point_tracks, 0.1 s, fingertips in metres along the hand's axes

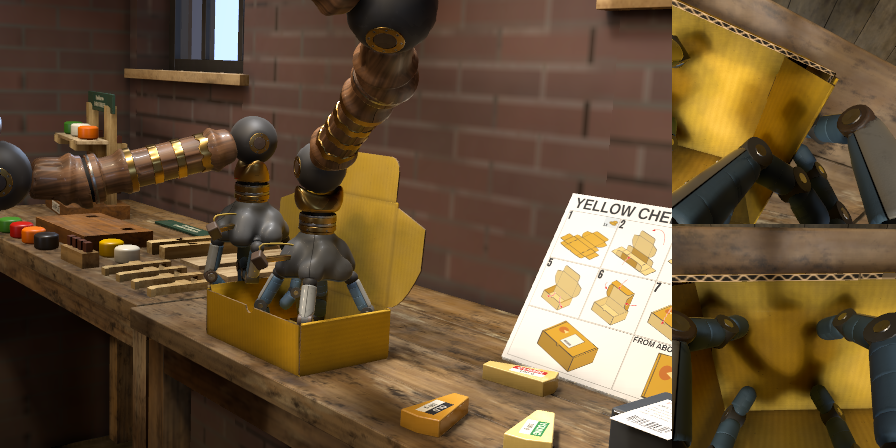R -38 189 1527, -5 98 17, 12 -16 98, 101, tips 0 -62 178, 58 0 178, 0 58 178, -60 -1 177. L -152 135 1653, -4 98 20, -96 1 -28, 69, tips 0 26 177, -28 3 109, 6 -63 177, -25 1 179. Base. Camera 452, 4 -99 -16
0: (314.6, 267.3, 1.506)
1: (305.5, 350.8, 1.468)
2: (316.5, 329.5, 1.586)
3 thumb: (0.000, -0.062, 0.178)
4 index: (0.058, 0.000, 0.178)
5 middle: (0.000, 0.058, 0.178)
6 ring: (-0.060, -0.001, 0.177)
10: (249.9, 233.0, 1.629)
11: (222.8, 300.8, 1.641)
12: (273.1, 298.9, 1.665)
13 thumb: (0.000, 0.026, 0.177)
14 index: (-0.028, 0.003, 0.109)
15 middle: (0.006, -0.063, 0.177)
16 ring: (-0.025, 0.001, 0.179)
base: (0.000, 0.000, 0.000)

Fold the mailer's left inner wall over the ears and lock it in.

0: (315.5, 278.7, 1.504)
1: (304.9, 363.0, 1.469)
2: (315.4, 338.3, 1.588)
3 thumb: (0.000, -0.061, 0.179)
4 index: (0.060, 0.000, 0.179)
5 middle: (0.000, 0.060, 0.178)
6 ring: (-0.061, 0.000, 0.179)
10: (250.3, 235.3, 1.630)
11: (227.4, 302.7, 1.645)
12: (268.1, 301.1, 1.667)
13 thumb: (0.000, 0.019, 0.176)
14 index: (-0.024, 0.002, 0.118)
15 middle: (-0.004, -0.063, 0.179)
